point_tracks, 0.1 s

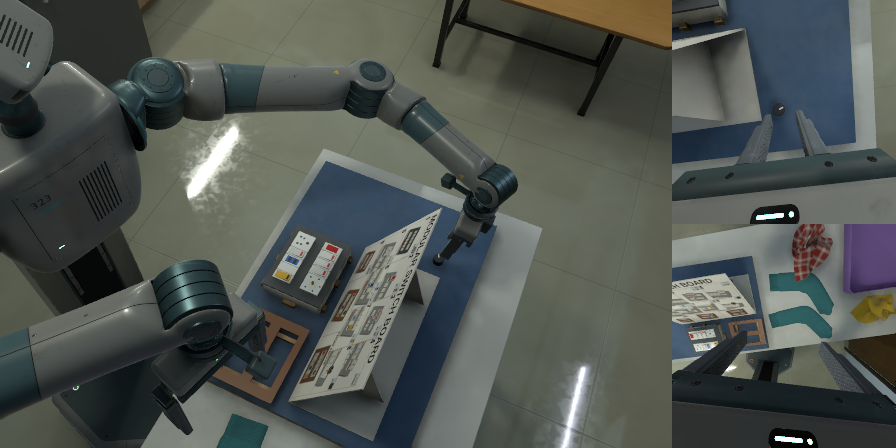R -158 224 873, -3 56 83, -65 62 -44, 128. L 266 50 1481, -19 48 85, 42 -75 52, 42. Base. Camera 2133, 3 -56 -83
0: (209.2, 351.7, 0.773)
1: (258.6, 347.9, 0.905)
2: (179.9, 426.1, 0.840)
10: (467.8, 219.2, 1.379)
11: (453.0, 234.3, 1.497)
12: (444.5, 254.5, 1.465)
base: (0.000, 0.000, 0.000)

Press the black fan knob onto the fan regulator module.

0: (209.1, 351.0, 0.774)
1: (258.5, 347.3, 0.906)
2: (179.8, 425.5, 0.841)
10: (465.8, 224.5, 1.377)
11: (451.6, 239.2, 1.495)
12: (442.9, 259.5, 1.464)
base: (0.000, 0.000, -0.001)
